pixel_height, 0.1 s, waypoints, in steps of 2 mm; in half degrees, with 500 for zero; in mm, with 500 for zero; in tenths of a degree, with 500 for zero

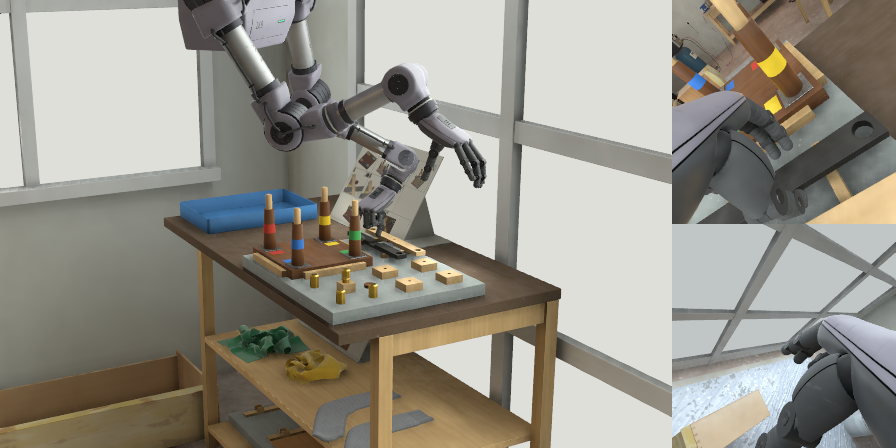R 240 481 2096, 0 100 0, 93 0 -36, 96, tips 15 -12 123, 26 105 124, 5 106 125, -16 106 122, -40 102 103. L 91 803 2801, 0 100 0, 88 0 48, 43, tips 15 -18 124, 23 -76 125, 5 -76 125, -11 -40 66, -27 -38 59. Base. Camera 1716, 0 27 96, 100 0 0

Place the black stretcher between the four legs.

R452177618 L369237450500500500499t500500500i500500500m500499500r500500500l501500499 B500500500
